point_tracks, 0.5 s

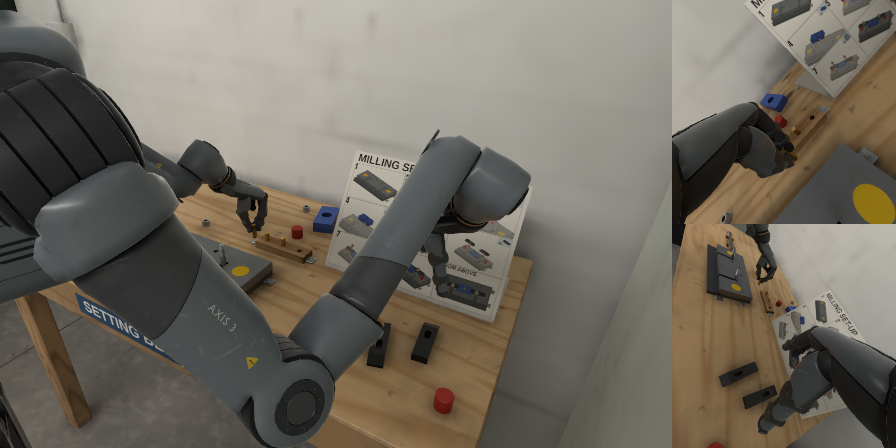R 146 73 726, -1 87 49, -32 -47 82, 96, tips 17 -13 122, 29 106 123, 6 107 125, -18 107 121. L -202 3 1074, -1 87 50, -71 34 -62, 2, tips 16 -36 124, 24 -54 125, 6 -55 124, -13 -41 59. Base. Camera 637, 2 -87 -49
0: (431.5, 202.7, 0.668)
1: (440.9, 287.6, 0.679)
2: (406.7, 249.1, 0.774)
3: (0.017, -0.013, 0.122)
4: (0.029, 0.106, 0.123)
5: (0.006, 0.107, 0.125)
6: (-0.018, 0.107, 0.121)
10: (248.9, 179.7, 1.015)
11: (249.3, 226.0, 1.067)
12: (256.7, 222.8, 1.081)
13: (0.016, -0.036, 0.124)
14: (0.024, -0.054, 0.125)
15: (0.006, -0.055, 0.124)
16: (-0.013, -0.041, 0.059)
base: (0.000, 0.000, 0.000)

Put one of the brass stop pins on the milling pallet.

0: (431.8, 202.8, 0.667)
1: (441.2, 287.8, 0.678)
2: (407.0, 249.3, 0.774)
10: (206.3, 183.9, 0.999)
11: (208.9, 230.4, 1.053)
12: (216.1, 227.5, 1.065)
13: (0.018, -0.048, 0.121)
14: (0.023, -0.046, 0.123)
15: (0.006, -0.051, 0.122)
16: (-0.013, -0.042, 0.057)
